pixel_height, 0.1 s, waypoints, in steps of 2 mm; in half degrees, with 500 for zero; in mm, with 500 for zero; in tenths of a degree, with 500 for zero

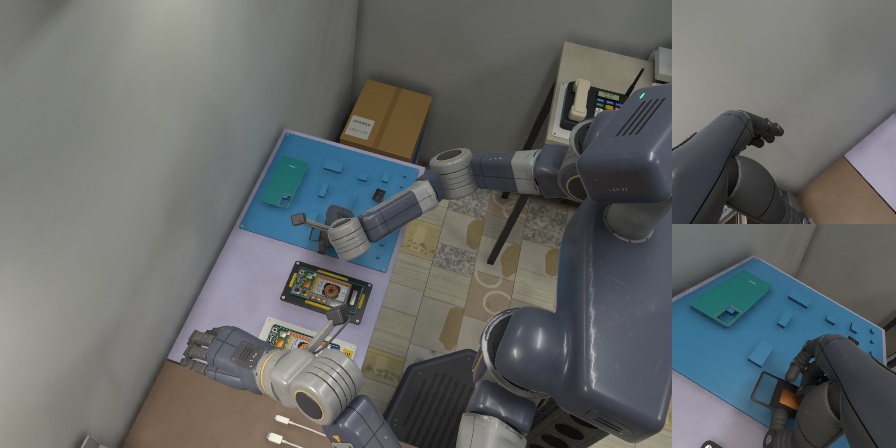R 18 1176 732, -27 96 6, 21 0 98, 19, tips 16 22 106, 17 69 108, 6 44 70, -10 41 63, -22 40 57. L -119 872 319, -23 97 12, 85 26 -46, 96, tips 15 12 123, 21 -106 124, 4 -106 125, -12 -107 122, -28 -104 102. Base. Camera 2029, 3 84 55, 100 -4 0

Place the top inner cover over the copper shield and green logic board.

R315248425500444501498t500500500i500498500m500500501r500500500l500500500 L233360579499500501500 B500500500
